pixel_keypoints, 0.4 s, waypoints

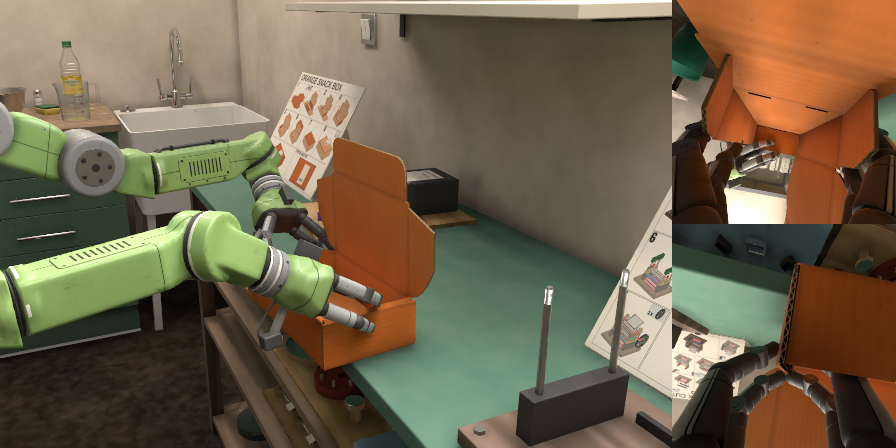R 41 118 891, 76 37 53, -54 -8 84, 7, tips 18 -11 145, 18 12 144, -18 10 143, -18 -6 143. L -60 70 1089, 35 78 -52, 83 0 56, 126, tips 19 83 140, 18 -80 143, -18 -59 150, -18 73 147. Base. Camera 470, -1 -95 -32

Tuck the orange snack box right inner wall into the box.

R459586501533631504524626497t500504498i500496499m500500500r500500500 L441480500499560500424565500t500503498i500500500m500491498r500500500 B500500500
